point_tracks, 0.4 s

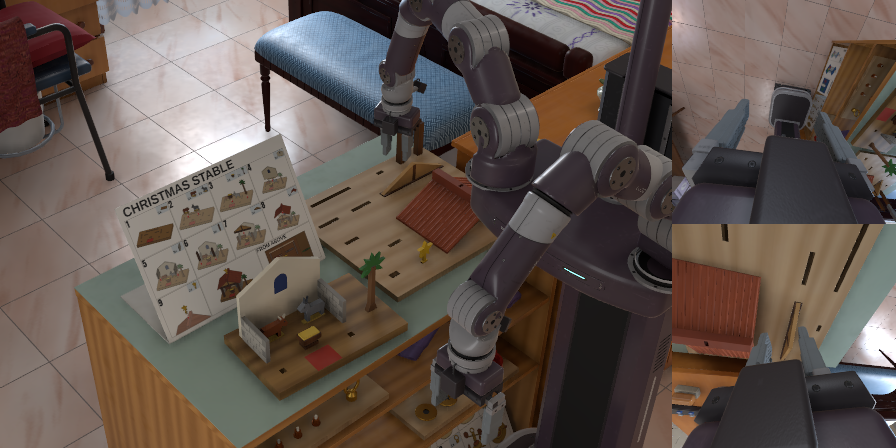R 141 -170 2424, 4 74 67, -88 -29 37, 40. L 199 295 1617, 0 79 62, -66 -46 59, 94. Base. Camera 1523, 0 -79 -62
0: (396.0, 107.9, 2.343)
1: (407.7, 153.4, 2.413)
2: (384.3, 146.5, 2.435)
10: (469.3, 358.8, 1.542)
11: (436.8, 393.0, 1.650)
12: (490.9, 434.9, 1.583)
base: (0.000, 0.000, 0.000)

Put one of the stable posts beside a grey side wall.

0: (398.9, 86.1, 2.424)
1: (410.2, 131.8, 2.489)
2: (391.4, 122.2, 2.522)
10: (469.3, 358.8, 1.543)
11: (436.7, 393.0, 1.650)
12: (490.8, 435.0, 1.583)
